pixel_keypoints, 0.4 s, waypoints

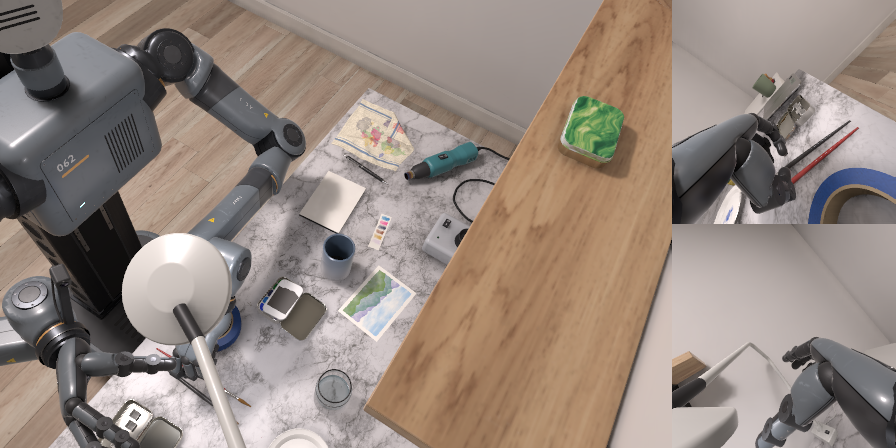R -227 219 648, 97 25 5, -12 64 -76, 96, tips 17 -13 122, 29 106 124, 6 107 125, -18 107 121. L -254 267 1006, -1 73 68, 45 -61 65, 7, tips 17 -30 108, 25 -62 108, 6 -44 75, -13 -40 67. Camera 1062, 9 -53 -84

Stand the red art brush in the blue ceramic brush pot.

R215732500 L360675541372716542362735539t500501500i500500500m500500500r500500500
